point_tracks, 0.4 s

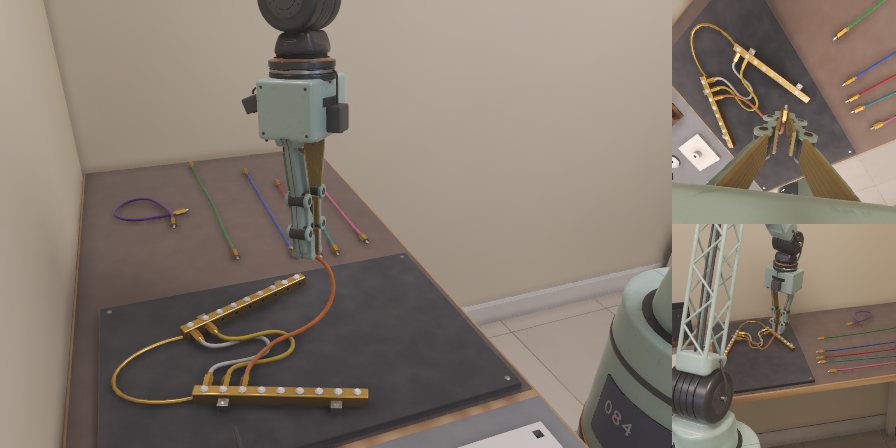R -43 26 822, 1 93 36, 37 -34 87, 11. Base. Camera 547, 2 -87 -48
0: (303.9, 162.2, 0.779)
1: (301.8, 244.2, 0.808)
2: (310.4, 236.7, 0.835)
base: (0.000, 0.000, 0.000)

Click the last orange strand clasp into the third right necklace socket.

0: (261.1, 200.4, 0.755)
1: (255.4, 283.7, 0.780)
2: (265.1, 279.7, 0.796)
